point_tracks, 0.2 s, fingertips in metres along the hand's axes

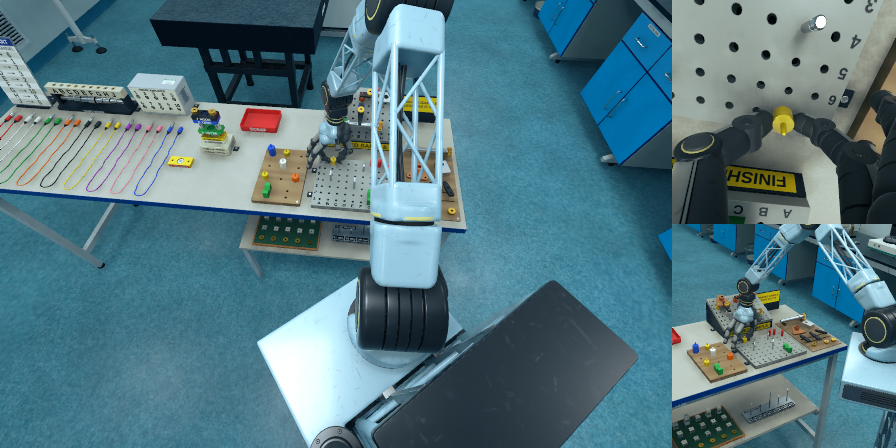R -11 -254 1145, -5 54 84, -100 4 -8, 17, tips 0 -22 175, 30 94 176, 0 18 178, -30 95 176. Camera 875, 0 -53 -85
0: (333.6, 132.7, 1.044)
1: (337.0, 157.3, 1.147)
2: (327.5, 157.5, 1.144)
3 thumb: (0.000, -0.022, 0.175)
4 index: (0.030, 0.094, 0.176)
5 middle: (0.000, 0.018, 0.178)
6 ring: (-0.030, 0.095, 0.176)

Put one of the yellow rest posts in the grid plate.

0: (333.6, 132.8, 1.045)
1: (337.1, 157.4, 1.147)
2: (327.3, 157.6, 1.144)
3 thumb: (0.000, -0.023, 0.175)
5 middle: (0.000, 0.019, 0.178)
6 ring: (-0.030, 0.095, 0.175)
